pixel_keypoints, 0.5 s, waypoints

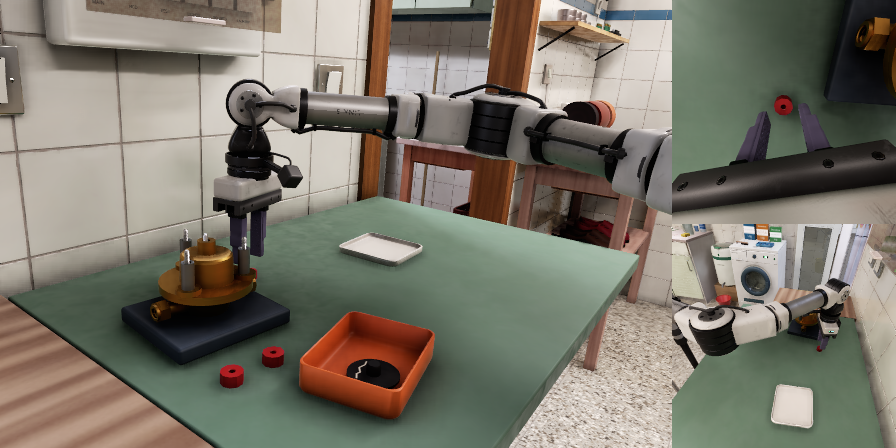R -134 43 808, -6 96 28, -44 23 -87, 36. Base. Camera 1183, 5 -96 -29

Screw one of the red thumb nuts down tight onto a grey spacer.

R413448506423553506401569507
